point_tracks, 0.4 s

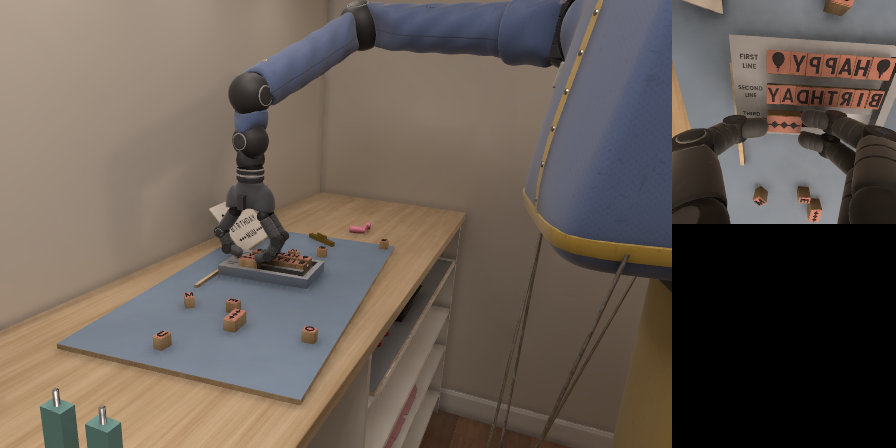R -194 76 1150, -5 96 27, 96 12 -27, 37, tips 0 -30 159, 15 29 160, -15 29 160. Base. Camera 455, 5 -96 -28
0: (249.4, 205.1, 1.118)
1: (237.8, 254.8, 1.158)
2: (260.6, 258.4, 1.143)
3: (0.000, -0.030, 0.159)
4: (0.015, 0.029, 0.160)
5: (-0.015, 0.029, 0.160)
base: (0.000, 0.000, 0.000)

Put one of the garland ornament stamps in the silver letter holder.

0: (248.2, 207.7, 1.120)
1: (239.6, 257.7, 1.158)
2: (256.4, 260.3, 1.147)
3: (0.000, -0.027, 0.157)
4: (0.015, 0.027, 0.159)
5: (-0.015, 0.027, 0.159)
